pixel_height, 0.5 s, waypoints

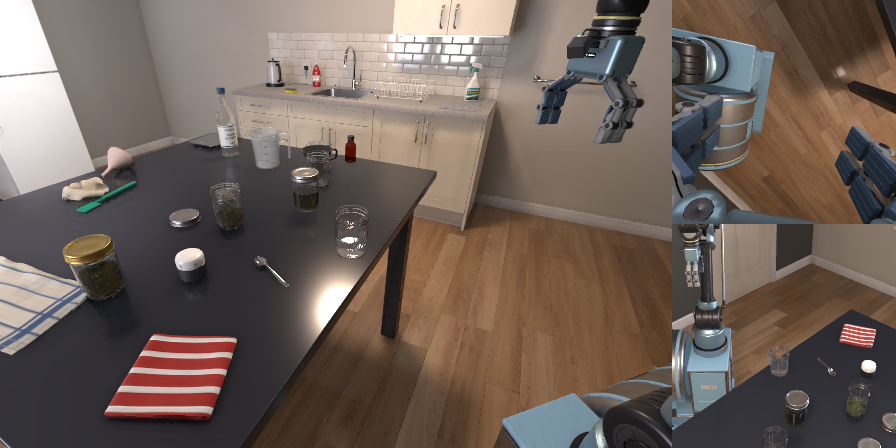R 442 171 634, -3 100 0, -27 -1 96, 120. Camera 514, 0 50 86, 100 0 0

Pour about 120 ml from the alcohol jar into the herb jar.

R513160284502521524500
